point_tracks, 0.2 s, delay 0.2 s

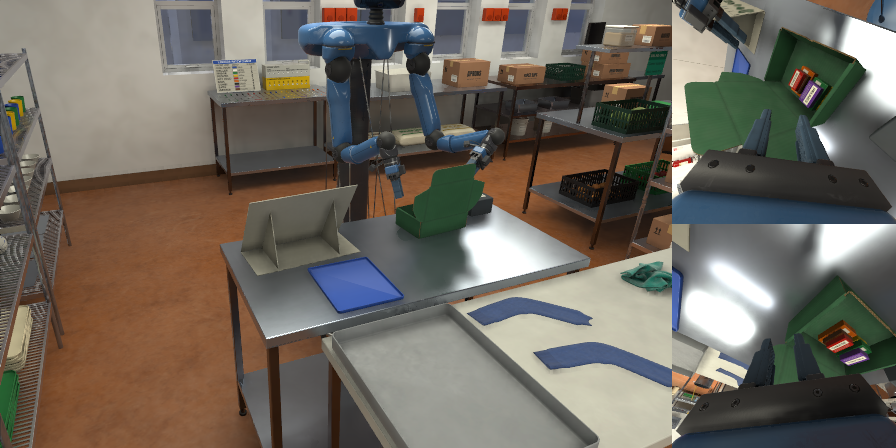R 257 -119 2043, 25 96 12, 28 -19 94, 30. L 558 -210 2149, -62 77 -18, 41 51 76, 36. Base. Camera 927, 2 -91 -42
0: (391.3, 165.0, 2.028)
1: (397.3, 194.6, 2.020)
2: (399.3, 192.9, 2.066)
10: (481.4, 153.1, 2.170)
11: (466.9, 177.7, 2.170)
12: (464.1, 170.0, 2.128)
base: (0.000, 0.000, 0.000)

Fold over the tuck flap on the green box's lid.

0: (389.4, 166.0, 1.956)
1: (404.1, 193.8, 1.963)
2: (401.5, 191.3, 2.011)
10: (496.4, 157.1, 2.139)
11: (471.9, 172.7, 2.140)
12: (476.8, 168.0, 2.086)
